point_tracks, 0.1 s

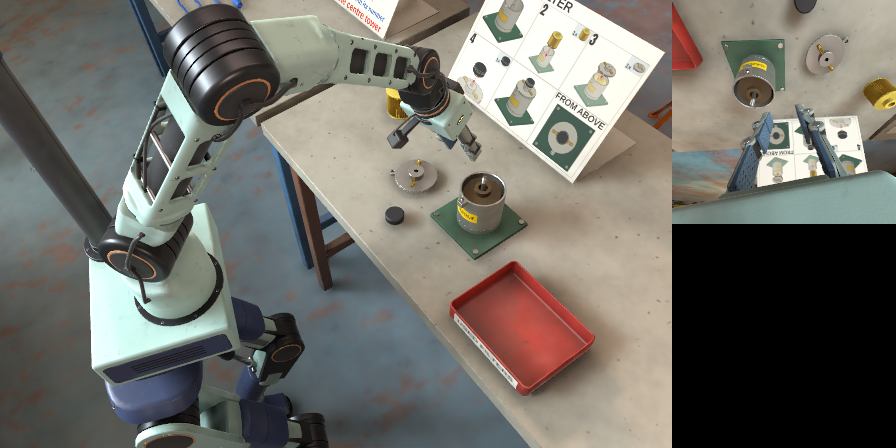R 232 -147 1089, 44 28 85, -70 -48 52, 42. Base. Camera 995, -10 -59 -80
0: (441.2, 116.0, 0.987)
1: (473.7, 151.1, 1.073)
2: (446.4, 137.3, 1.106)
base: (0.000, 0.000, 0.000)

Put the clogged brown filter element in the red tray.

0: (455.8, 135.6, 0.971)
1: (491.2, 165.8, 1.055)
2: (464.9, 148.8, 1.088)
